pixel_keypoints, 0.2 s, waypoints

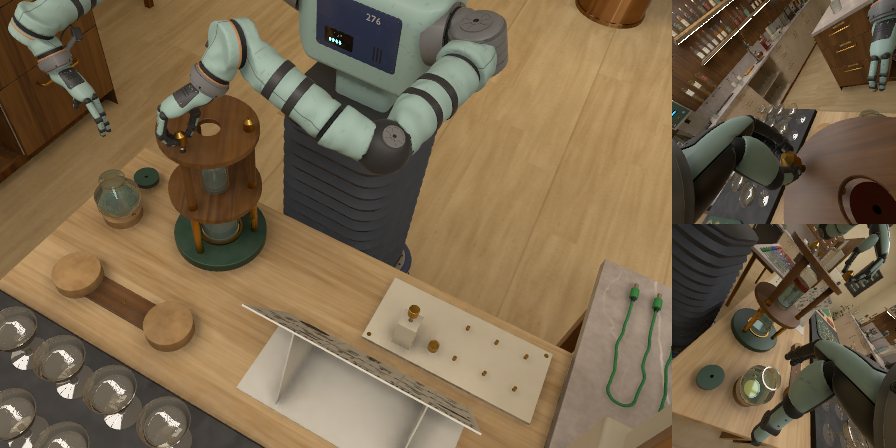R -519 -227 1241, -8 61 79, 73 58 -37, 81, tips 9 -12 102, 18 91 103, 4 93 105. L -274 -156 1030, -14 58 80, 84 -35 40, 16, tips 13 -25 104, 18 -55 105, 3 -53 105. Base. Camera 1115, 8 -61 -79

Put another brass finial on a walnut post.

R241270500243321500270357500t500500500i500499501m500500500 L345297501351368500341373505t500494499i500501500m500505498 B500500500
